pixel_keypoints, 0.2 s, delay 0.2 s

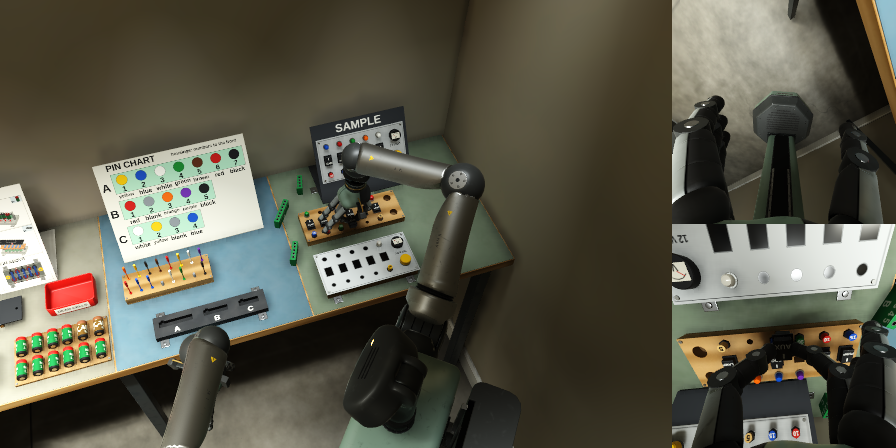R 46 -18 1811, -4 60 80, -95 22 -22, 14, tips 0 -18 145, 23 90 140, 0 14 145, -23 88 141. L -289 407 1487, 0 60 80, 38 -74 55, 126, tips 0 76 145, 23 -74 147, 0 -74 147, -23 -74 147. Base. Camera 2385, 0 -59 -80

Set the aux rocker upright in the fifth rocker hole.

R544481476542518476536521477t500514494i500494504m500479490r500499501 L371721500394711500365793500 B500500500
